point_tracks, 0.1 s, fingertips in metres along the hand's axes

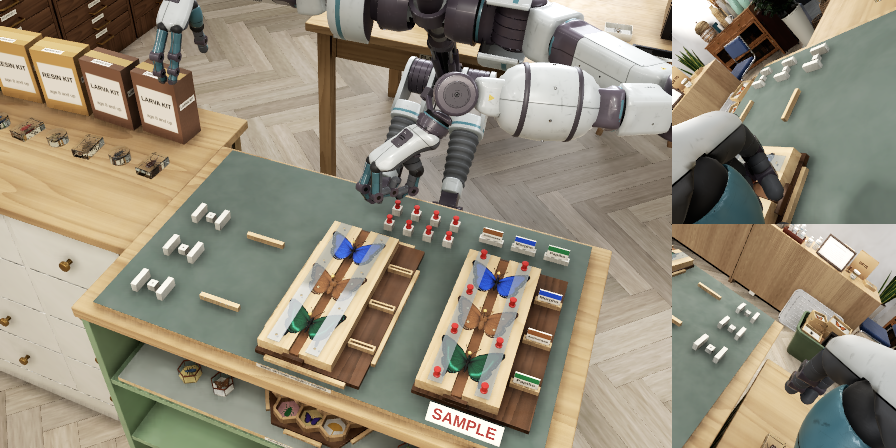R -327 -356 1521, 0 74 67, -38 62 -69, 119, tips 21 -14 152, 30 130 154, 6 130 155. L 108 -45 1407, 0 84 54, 92 -21 32, 12, tips 24 -35 133, 26 -81 135, 9 -54 93. Base. Camera 988, 0 -74 -67
0: (176.7, 7.3, 1.440)
1: (201.5, 45.3, 1.568)
2: (168.0, 74.7, 1.473)
3 thumb: (0.021, -0.014, 0.152)
4 index: (0.030, 0.130, 0.154)
5 middle: (0.006, 0.130, 0.155)
10: (391.3, 147.2, 1.342)
11: (395.7, 199.0, 1.413)
12: (381.5, 202.1, 1.402)
13 thumb: (0.024, -0.035, 0.133)
14 index: (0.026, -0.081, 0.135)
15 middle: (0.009, -0.054, 0.093)
base: (0.000, 0.000, 0.000)

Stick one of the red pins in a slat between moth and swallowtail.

0: (176.5, 7.6, 1.440)
1: (201.3, 45.5, 1.568)
2: (167.8, 75.0, 1.473)
10: (397.7, 145.6, 1.371)
11: (402.7, 196.4, 1.442)
12: (389.6, 200.6, 1.428)
